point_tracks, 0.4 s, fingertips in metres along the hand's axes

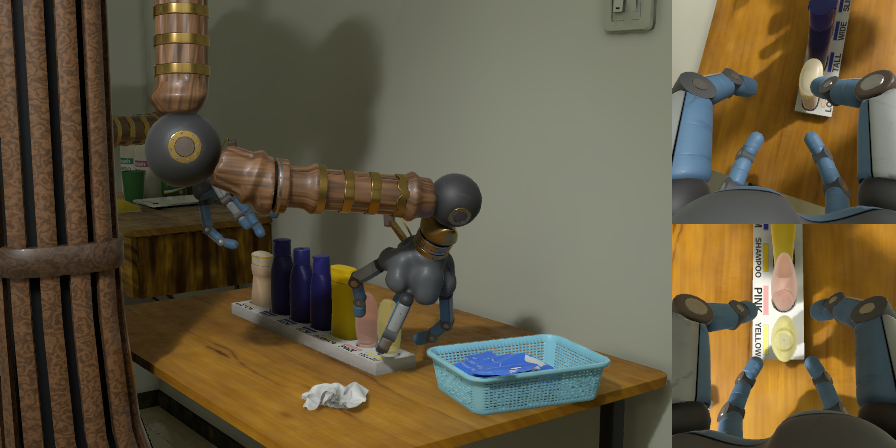R 94 168 1622, -31 72 62, 91 41 -3, 90, tips 0 -55 179, 54 0 179, 0 55 179, -56 0 179. L -181 5 2053, 58 78 -23, -18 -15 -97, 90, tips 0 55 179, 55 0 179, 0 -54 179, -54 0 179. Camera 495, -1 -99 -15
0: (415.4, 272.8, 1.548)
1: (360.7, 308.1, 1.623)
2: (419.4, 334.8, 1.620)
3 thumb: (0.000, -0.055, 0.179)
4 index: (0.054, 0.000, 0.179)
5 middle: (0.000, 0.055, 0.179)
6 ring: (-0.056, 0.000, 0.179)
10: (220.2, 182.6, 2.080)
11: (244.1, 221.4, 1.999)
12: (257.4, 229.2, 2.106)
13 thumb: (0.000, 0.055, 0.179)
14 index: (0.055, 0.000, 0.179)
15 middle: (0.000, -0.054, 0.179)
16 ring: (-0.054, 0.000, 0.179)

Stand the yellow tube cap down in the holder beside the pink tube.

0: (424.4, 227.9, 1.511)
1: (373.3, 266.4, 1.596)
2: (434.8, 290.3, 1.588)
4 index: (0.055, 0.000, 0.179)
5 middle: (0.000, 0.054, 0.179)
6 ring: (-0.055, 0.000, 0.179)
10: (220.2, 182.5, 2.080)
11: (244.1, 221.4, 1.999)
12: (257.4, 229.2, 2.106)
15 middle: (0.000, -0.055, 0.179)
16 ring: (-0.055, 0.000, 0.179)
